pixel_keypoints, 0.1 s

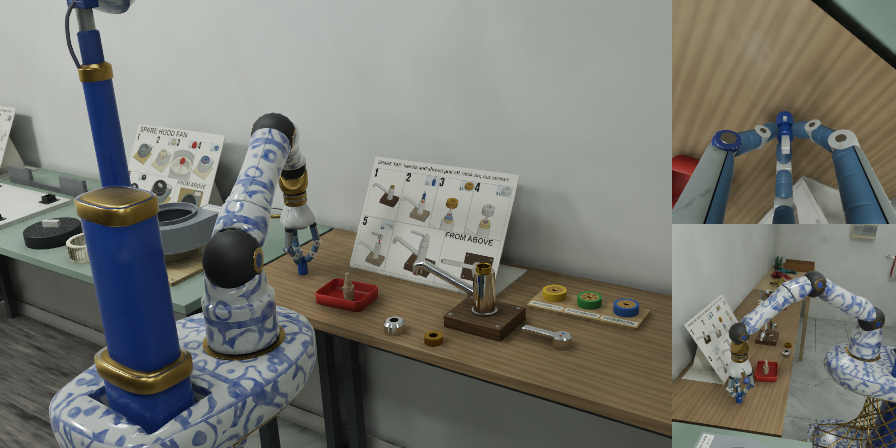R -89 85 2175, 9 93 36, 61 -33 72, 17, tips 0 -16 147, 16 9 146, -13 8 147. Camera 1659, -9 -93 -35

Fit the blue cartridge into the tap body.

R460483500463549503468545497t500504500i496497499m505497498
